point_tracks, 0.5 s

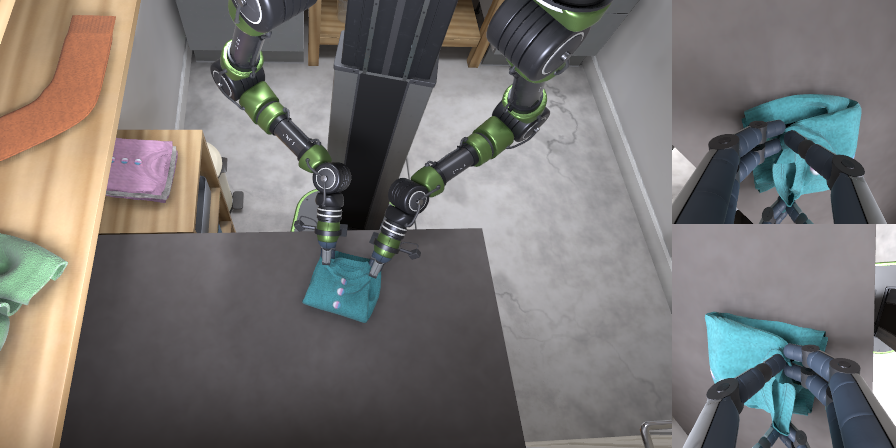R -22 87 1199, -3 63 77, 8 -77 64, 0, tips 0 -7 144, 12 8 145, -12 7 146. L 101 118 1194, -20 60 78, -34 70 -63, 0, tips 0 9 144, 12 -7 145, -12 -9 146. Base. Camera 1186, 7 -42 -91
0: (327.5, 227.4, 1.107)
1: (326.1, 259.0, 1.193)
2: (326.8, 252.8, 1.206)
3: (0.000, -0.007, 0.144)
4: (0.012, 0.008, 0.145)
5: (-0.012, 0.007, 0.146)
10: (386.6, 242.0, 1.101)
11: (372.2, 270.6, 1.188)
12: (374.3, 264.8, 1.201)
13: (0.000, 0.009, 0.144)
14: (0.012, -0.007, 0.145)
15: (-0.012, -0.009, 0.146)
base: (0.000, 0.000, 0.000)

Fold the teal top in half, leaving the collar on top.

0: (328.2, 225.8, 1.113)
1: (326.5, 257.5, 1.199)
2: (327.2, 251.3, 1.212)
3: (0.000, -0.005, 0.143)
4: (0.012, 0.007, 0.145)
5: (-0.012, 0.006, 0.145)
10: (386.8, 240.6, 1.108)
11: (372.5, 269.3, 1.194)
12: (374.6, 263.6, 1.207)
13: (0.000, 0.008, 0.143)
15: (-0.012, -0.008, 0.146)
